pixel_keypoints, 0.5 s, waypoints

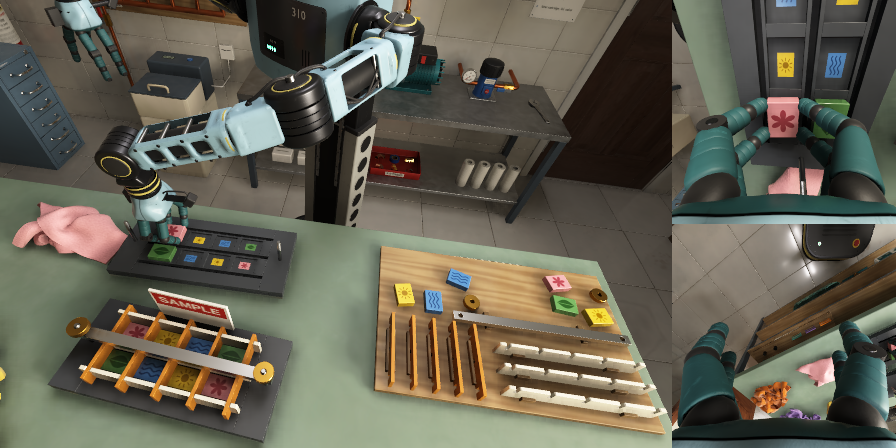R -554 -376 815, -7 66 75, 79 49 -36, 112, tips 19 -66 131, 19 66 131, -19 66 131, -19 -66 131. L -357 14 758, -2 60 80, -12 79 -60, 29, tips 19 21 131, 19 -24 131, -19 -23 131, -19 22 131. Base. Camera 1500, 7 -66 -75

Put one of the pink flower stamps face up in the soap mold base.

R238173500249245500279273500t500500500i500500500m500500500r500500500 L316453508332520507338501497t500490497i500515495m500516495r500484494 B500500500
